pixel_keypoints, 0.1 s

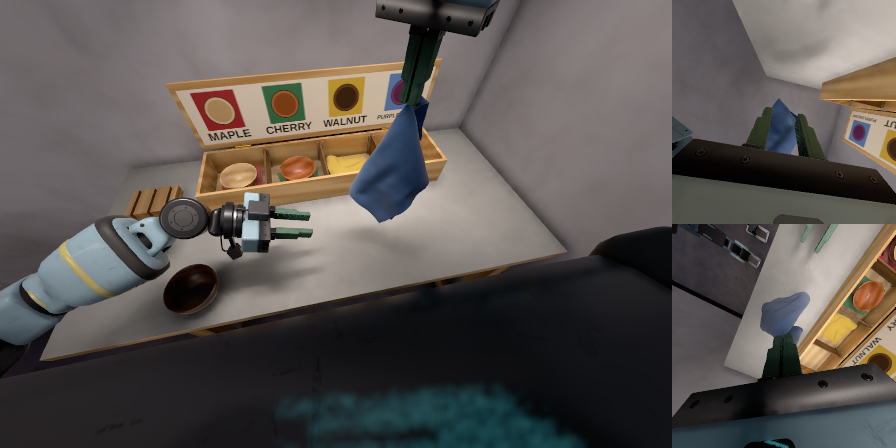R 102 -176 301, 0 57 82, -80 -49 34, 2. L -65 1 470, 92 5 38, -19 -80 56, 33. Base. Head -12 55. Camera 551, 0 -57 -82

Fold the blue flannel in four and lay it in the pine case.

R611115492580304499568300490 L413497508472486496476513504 B500500500
